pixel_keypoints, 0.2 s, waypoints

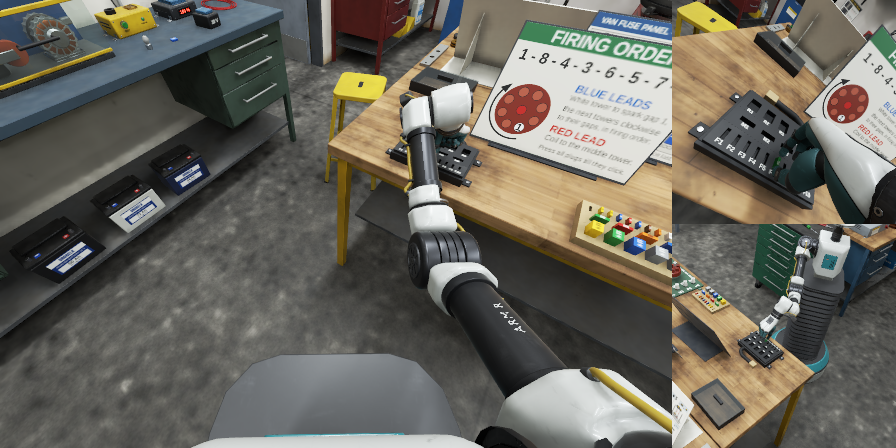R 279 -201 729, 2 57 82, 57 -68 46, 7, tips 15 32 124, 16 63 125, 6 44 74, -10 40 66, -21 39 59. Base. Camera 530, 0 -59 -81

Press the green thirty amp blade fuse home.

R613331500596396495601386502t499495500i499504500m500500500r500500500l500500500 B500500500
